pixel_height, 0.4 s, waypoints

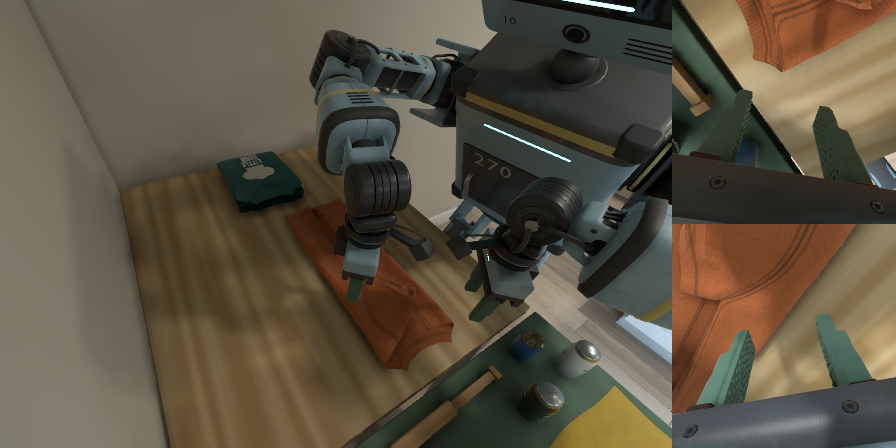R 70 443 332, 0 100 3, -19 3 -98, 50. L 277 443 303, -3 100 1, 19 -1 98, 50. Base. Camera 536, 5 68 73, 100 -8 0

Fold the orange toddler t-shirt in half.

R384328070501446499500 L464308073502446504500 B500500500
